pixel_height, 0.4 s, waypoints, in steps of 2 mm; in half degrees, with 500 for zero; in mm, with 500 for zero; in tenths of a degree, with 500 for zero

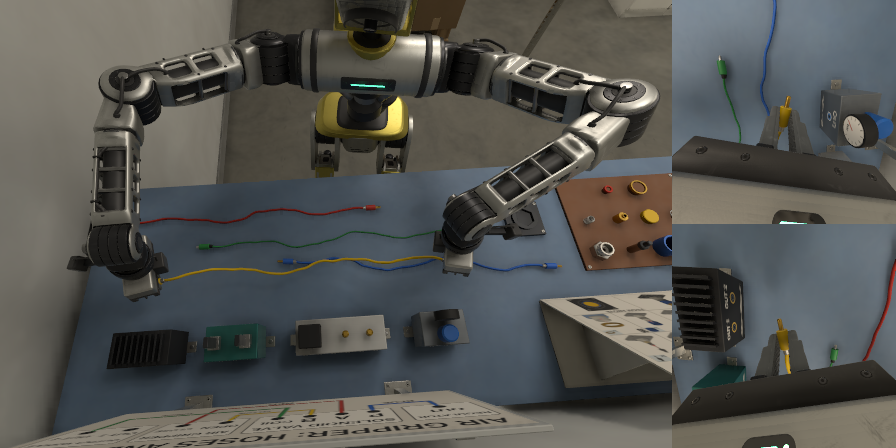R -396 674 142, -22 97 -8, -34 0 94, 14. L 246 664 185, 19 98 -7, -21 -3 -98, 13. Base. Camera 1670, -1 93 38, 100 1 0

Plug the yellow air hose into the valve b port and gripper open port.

R180261533500450500486 L398247533496551503487 B500500500
